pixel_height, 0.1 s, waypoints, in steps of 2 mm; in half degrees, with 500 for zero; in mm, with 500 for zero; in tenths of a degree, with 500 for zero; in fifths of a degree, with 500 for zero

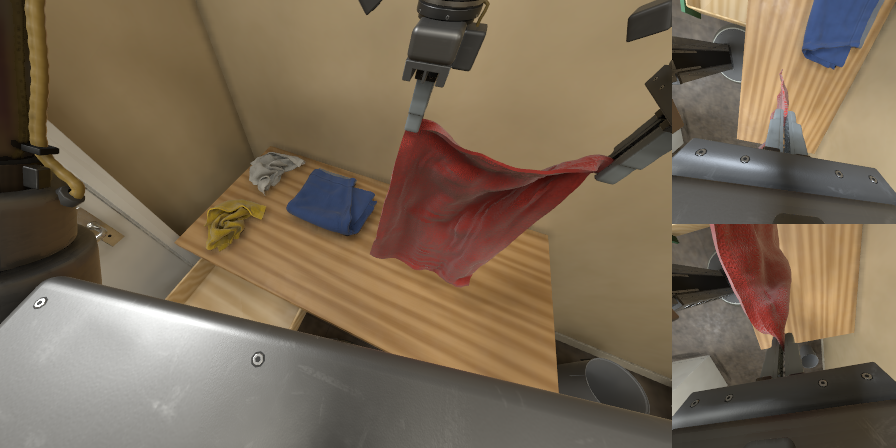R 347 196 214, -1 100 1, 41 -1 91, 5. L 118 193 318, 1 100 0, 41 0 91, 4. Base. Head 12 56. Camera 1534, 0 83 56, 100 0 0

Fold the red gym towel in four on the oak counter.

R622166672499502500499 L418115673501501500496 B500500500 E500499
